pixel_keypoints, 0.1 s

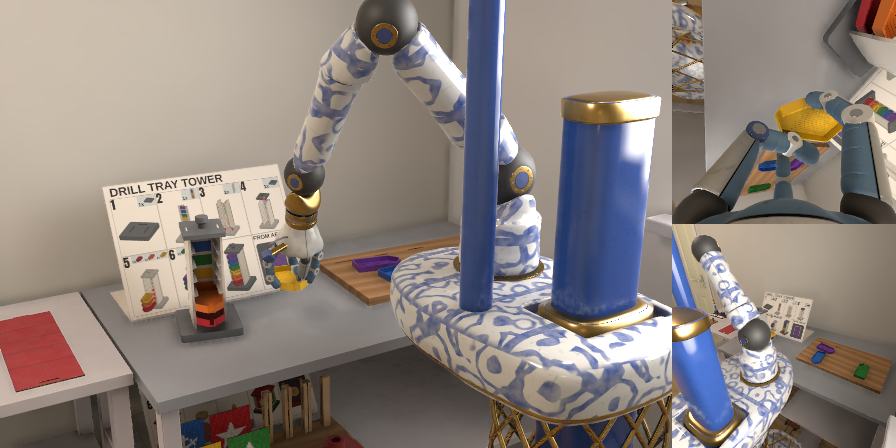R -79 119 1556, -9 83 55, -35 -55 76, 53, tips 0 28 103, 33 17 148, -33 17 148. Base. Camera 688, -2 -96 -29

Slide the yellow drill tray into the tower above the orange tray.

R441520470442609475435582468t500500499i477498494m523497494 B500500500
